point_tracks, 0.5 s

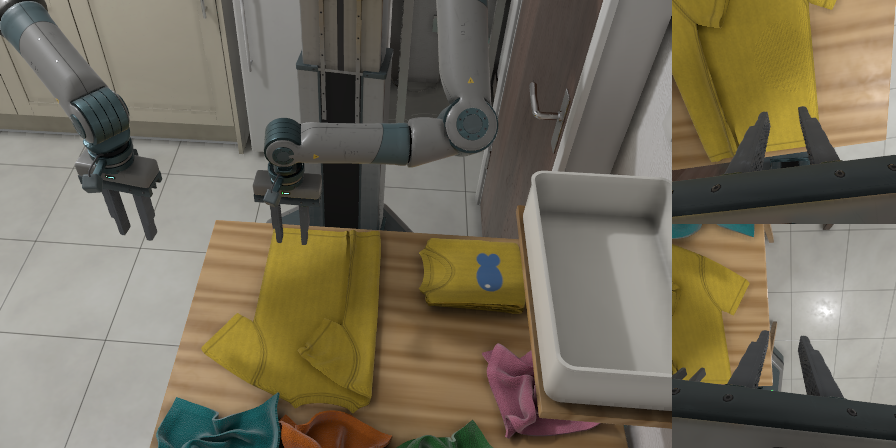R -360 9 1246, 1 68 74, -97 -19 18, 42. L -92 26 1447, 1 68 73, -99 -8 9, 41. Base. Camera 1184, -1 -68 -74
0: (120.7, 180.1, 1.158)
1: (152.1, 231.1, 1.241)
2: (120.9, 224.7, 1.252)
10: (287.6, 194.9, 1.359)
11: (276.9, 234.1, 1.450)
12: (305.6, 236.4, 1.445)
base: (0.000, 0.000, 0.000)

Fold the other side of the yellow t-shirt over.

0: (120.6, 180.2, 1.158)
1: (152.0, 231.3, 1.241)
2: (120.9, 224.9, 1.252)
10: (274.9, 174.5, 1.447)
11: (265.2, 212.5, 1.538)
12: (292.3, 214.2, 1.534)
